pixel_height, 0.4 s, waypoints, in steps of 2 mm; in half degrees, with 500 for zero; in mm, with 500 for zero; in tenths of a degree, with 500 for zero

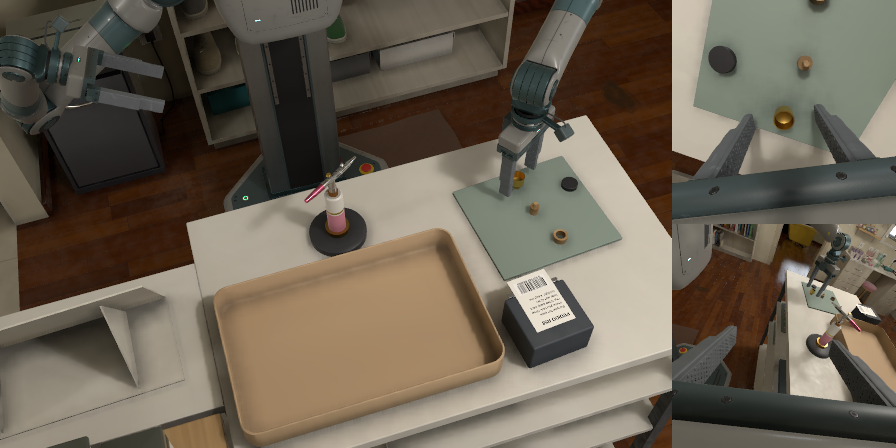R -433 1034 1138, 90 44 9, 20 -22 -95, 128. L 282 1267 1062, 0 100 0, -66 0 -75, 82. Base. Camera 2189, -6 80 60, 100 8 0

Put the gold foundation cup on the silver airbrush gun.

R156087578 L517178457500500500500 B500500500
